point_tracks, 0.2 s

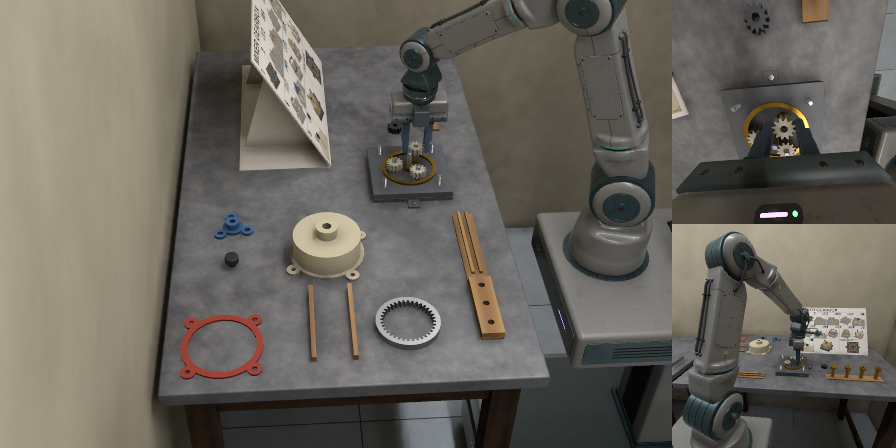R 164 -161 1860, 0 75 66, 100 -4 5, 32. Base. Camera 1161, 0 -75 -66
0: (418.4, 95.4, 1.781)
1: (402.2, 145.2, 1.859)
2: (427.2, 144.3, 1.861)
base: (0.000, 0.000, 0.000)

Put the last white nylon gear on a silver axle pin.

0: (418.2, 97.6, 1.784)
1: (404.4, 147.1, 1.862)
2: (424.7, 146.4, 1.864)
